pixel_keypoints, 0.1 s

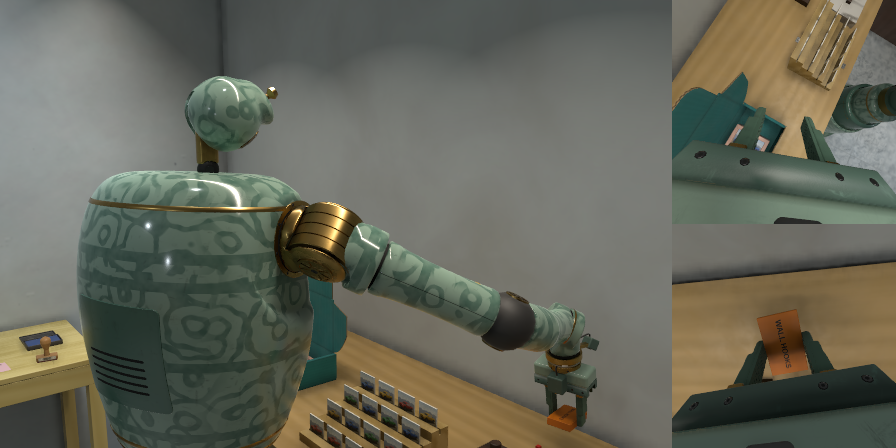R 480 396 1274, 16 94 31, 71 11 -70, 49. L -100 153 1549, 42 89 -17, -61 14 -78, 50. Base. Camera 1459, -1 -99 -17

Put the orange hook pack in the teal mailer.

R717671499706741497735754501 L441525500 B500500500
